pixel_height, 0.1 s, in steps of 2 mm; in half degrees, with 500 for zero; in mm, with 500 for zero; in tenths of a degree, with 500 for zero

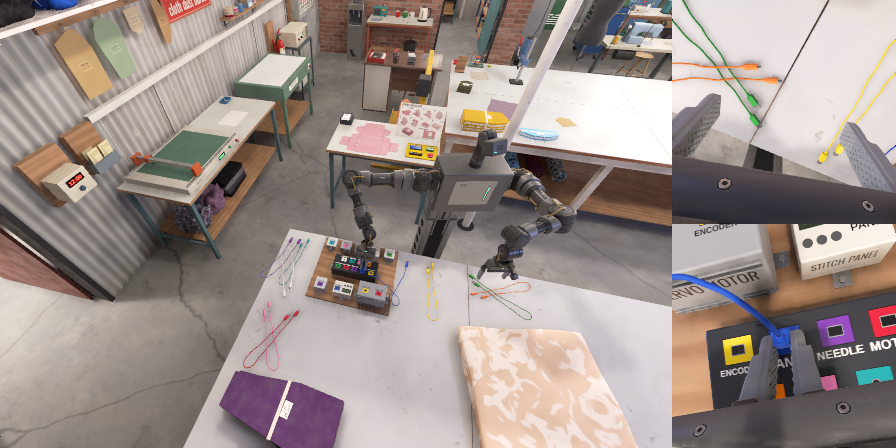R 140 1417 914, -15 81 -57, -97 0 25, 14. L 740 1242 747, 0 100 0, -100 0 0, 110. Base. Camera 2391, -1 75 66, 100 1 0

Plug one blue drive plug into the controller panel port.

R362266490500500500513 L490275575 B500500500
